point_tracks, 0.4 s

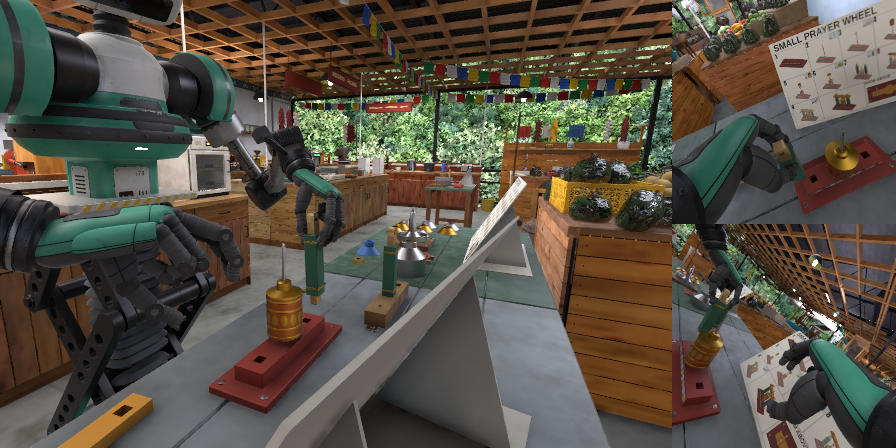R -141 70 365, 52 75 41, 74 -63 23, 56, tips 15 12 124, 24 82 125, 6 83 125, -10 40 66, -21 39 60. L -39 26 642, -11 99 -11, -91 -5 42, 20, tips 15 -28 124, 24 -62 125, 7 -63 125, -10 -42 56, -22 -42 51. Base. Camera 336, 1 -98 -19
0: (109.4, 200.5, 0.316)
1: (168.3, 315.6, 0.356)
2: (228.9, 266.3, 0.373)
3: (0.015, 0.012, 0.124)
4: (0.024, 0.082, 0.125)
5: (0.006, 0.083, 0.125)
6: (-0.010, 0.040, 0.066)
7: (-0.021, 0.039, 0.060)
10: (321.5, 173.2, 0.655)
11: (304.3, 236.2, 0.650)
12: (323.6, 237.7, 0.633)
13: (0.015, -0.028, 0.124)
14: (0.024, -0.062, 0.125)
15: (0.007, -0.063, 0.125)
16: (-0.010, -0.042, 0.056)
17: (-0.022, -0.042, 0.051)
base: (0.000, 0.000, 0.000)

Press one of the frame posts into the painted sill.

0: (109.5, 200.1, 0.316)
1: (168.2, 315.4, 0.357)
2: (229.1, 265.7, 0.374)
3: (0.015, 0.011, 0.124)
4: (0.024, 0.083, 0.125)
10: (313.2, 177.3, 0.636)
11: (299.0, 242.5, 0.628)
12: (311.5, 243.6, 0.617)
13: (0.018, -0.058, 0.112)
14: (0.022, -0.047, 0.120)
15: (0.006, -0.048, 0.118)
16: (-0.010, -0.042, 0.057)
17: (-0.021, -0.041, 0.051)
